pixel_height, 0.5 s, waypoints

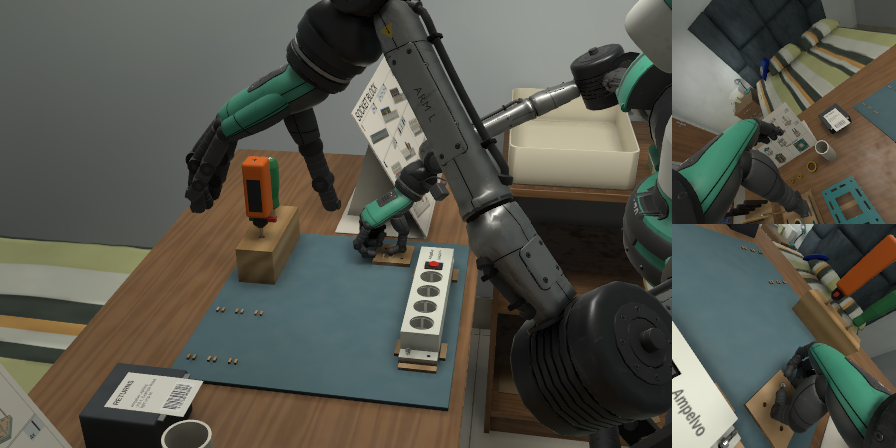R 64 761 1345, 0 100 0, -98 0 -17, 10, tips 18 29 107, 18 65 108, 7 43 74, -10 40 66, -21 39 60. L -73 313 678, 0 100 1, 98 1 -20, 96, tips 15 12 123, 21 -106 124, 4 -106 125, -13 -107 122, -28 -104 102. Base. Camera 775, -1 45 89, 100 3 0

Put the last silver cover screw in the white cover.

R380256014500500500490t500506500i501491500m500500500r500501500l500500500 L268194462 B500500500
